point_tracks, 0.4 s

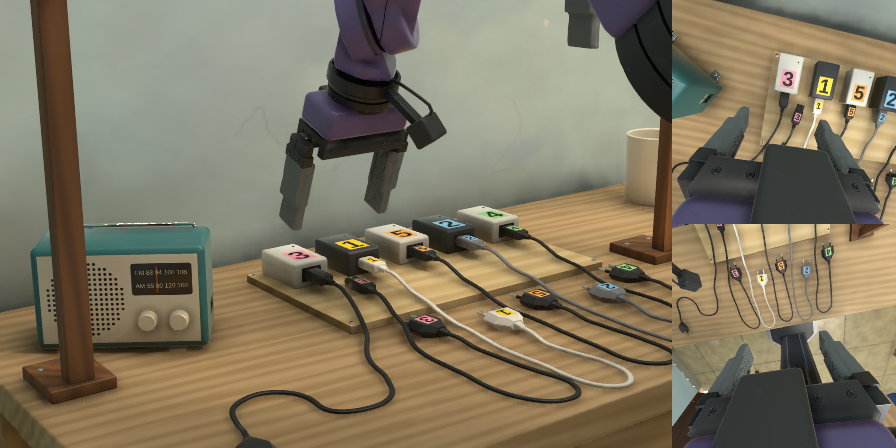R 254 -170 981, 1 96 27, 83 -16 53, 94. L 0 -19 1131, -18 83 53, 82 -17 54, 94. Camera 393, -1 -96 -27
0: (633.4, -114.6, 0.949)
1: (578.5, 32.8, 0.951)
2: (669.2, 24.3, 1.011)
10: (357.7, 98.5, 1.068)
11: (379.6, 195.2, 1.162)
12: (286.9, 212.9, 1.100)

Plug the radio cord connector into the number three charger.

0: (633.2, -114.5, 0.949)
1: (578.3, 32.9, 0.951)
2: (668.9, 24.4, 1.012)
10: (361.7, 78.7, 1.058)
11: (383.9, 178.3, 1.152)
12: (290.4, 195.1, 1.090)
